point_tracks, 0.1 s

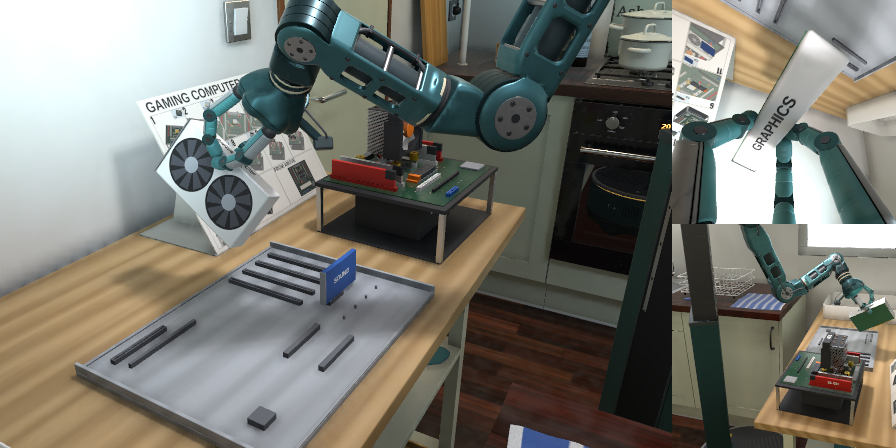R -164 -95 835, -70 60 39, -40 12 -91, 21, tips 0 -42 153, 6 3 153, -6 4 144. Base. Camera 488, 0 -91 -41
0: (274.5, 97.4, 0.788)
1: (226.9, 155.1, 0.853)
2: (210.2, 155.7, 0.816)
3: (0.000, -0.042, 0.153)
4: (0.006, 0.003, 0.153)
5: (-0.006, 0.004, 0.144)
base: (0.000, 0.000, 0.000)

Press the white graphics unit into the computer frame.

0: (292.3, 91.1, 0.800)
1: (237.1, 144.2, 0.858)
2: (224.8, 139.2, 0.837)
3: (0.000, -0.001, 0.135)
4: (-0.025, -0.022, 0.118)
5: (0.002, -0.008, 0.135)
